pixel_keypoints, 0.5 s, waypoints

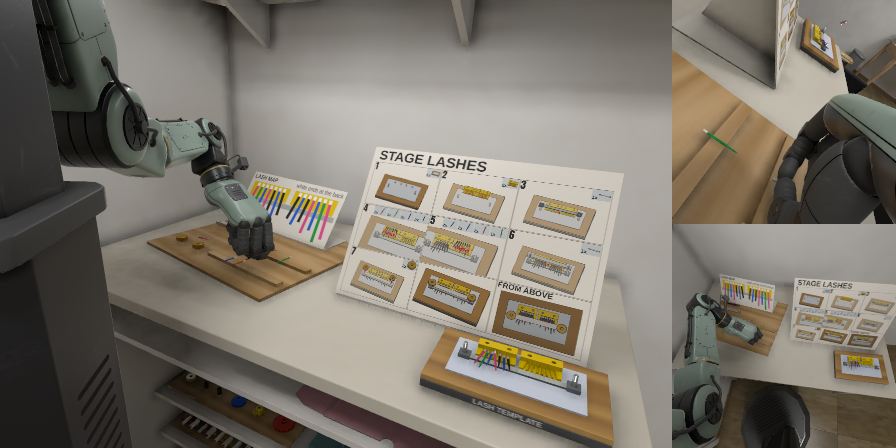R -174 72 858, -2 95 32, 76 22 -61, 0, tips 22 48 129, 26 64 131, 8 53 80, -13 49 72. Base. Camera 384, 3 -95 -32

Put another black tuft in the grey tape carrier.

R460473399457563404465568403t501502498i500498499m500500500r500500500 B500500500
